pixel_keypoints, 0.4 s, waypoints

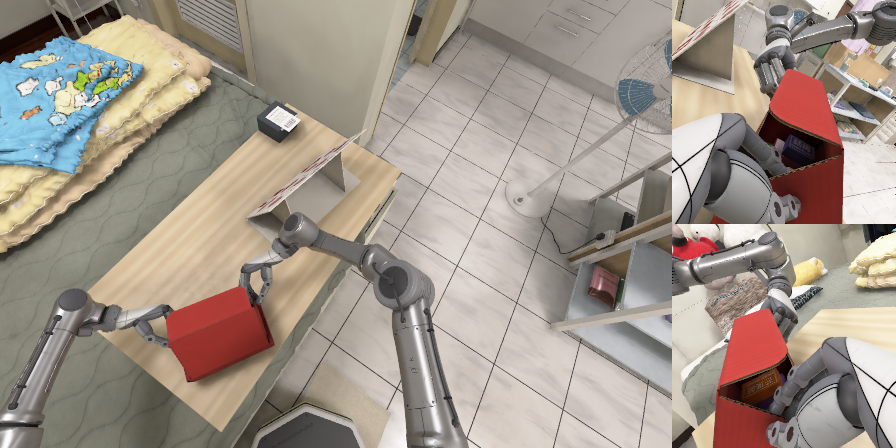R -224 208 869, -8 99 11, -100 -8 -1, 5, tips 17 40 134, 25 60 135, 6 63 137, -11 56 130. L -415 306 817, 57 79 22, -65 60 -47, 0, tips 17 -42 133, 24 -55 135, 7 -59 137, -12 -50 130. Base. Camera 1140, 11 -42 -90

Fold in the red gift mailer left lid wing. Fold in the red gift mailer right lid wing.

R436540412441592479427591473t499494501i500507501m500505498r500510501 L309623500338677501345668501t498483493i499506498m498513493r500500500 B500500500
